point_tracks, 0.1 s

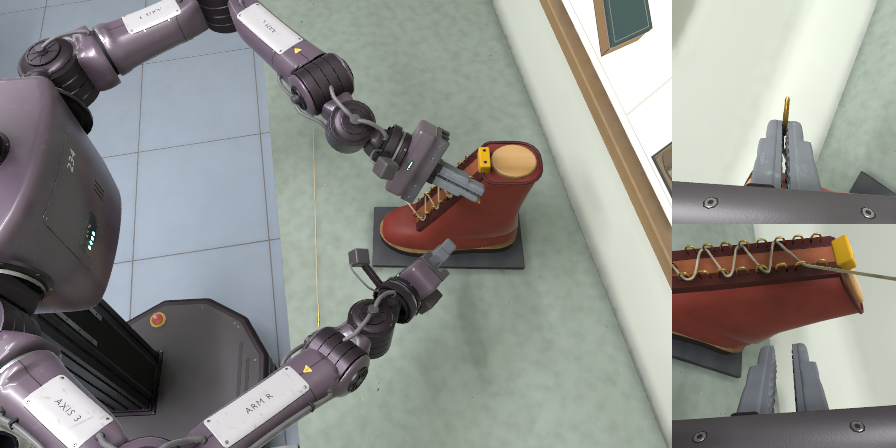R 176 43 987, 61 -51 60, 42 -44 -80, 12. L 206 -50 907, 89 44 9, -42 74 53, 3. Base. Camera 1103, -8 -51 -86
0: (402.6, 292.1, 0.915)
1: (437.4, 253.3, 1.000)
2: (448.4, 245.3, 0.974)
10: (401.9, 153.6, 0.896)
11: (468.7, 195.4, 0.913)
12: (476.8, 183.7, 0.901)
base: (0.000, 0.000, 0.000)

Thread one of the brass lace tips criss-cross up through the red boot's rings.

0: (402.4, 292.0, 0.916)
1: (437.2, 253.3, 1.001)
2: (448.3, 245.3, 0.975)
10: (405.0, 143.1, 0.879)
11: (474.8, 184.3, 0.892)
12: (481.9, 173.1, 0.882)
